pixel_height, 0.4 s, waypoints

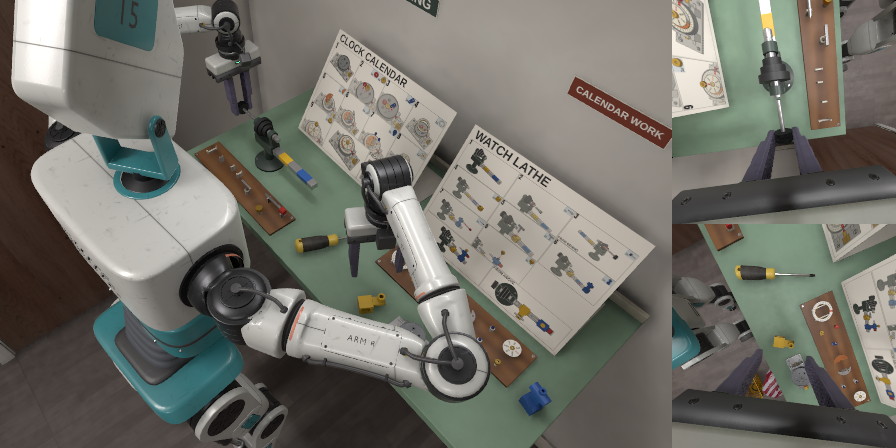R 89 843 545, 0 100 0, 99 0 13, 78. L -243 885 1078, 0 100 0, -77 0 -64, 30. Base. Camera 1003, 1 79 61, 100 -1 0

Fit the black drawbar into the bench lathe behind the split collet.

R375266160 L243108118500500500470 B500500500
